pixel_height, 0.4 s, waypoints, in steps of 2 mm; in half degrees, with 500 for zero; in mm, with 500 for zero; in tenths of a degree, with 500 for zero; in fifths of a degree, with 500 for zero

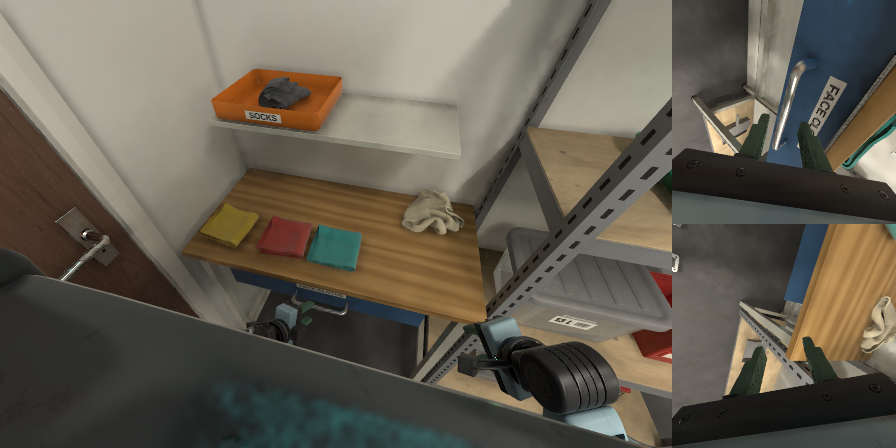R 277 549 189, -1 87 49, -30 -47 83, 48. L -78 720 332, 46 59 67, 17 -79 59, 38. Base. Head 15 47. Camera 1443, 0 73 68, 100 0 0

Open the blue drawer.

L315306348500500500500 B500500500
